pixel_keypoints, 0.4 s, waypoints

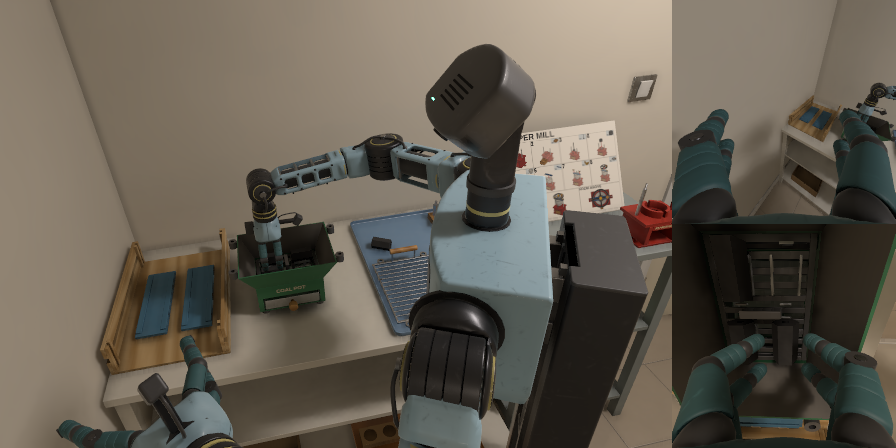R -170 93 1250, 4 83 56, 21 54 -81, 39, tips 19 -28 131, 19 28 131, -19 28 131, -19 -28 131. L -202 181 494, -68 -16 72, 69 -48 54, 112, tips 19 66 131, 19 -66 131, -19 -66 131, -19 66 131. Base. Camera 897, -6 -84 -54

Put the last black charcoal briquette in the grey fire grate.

R453458488451500498452525497t500498500i500502500m500502500r500498500 L360845500
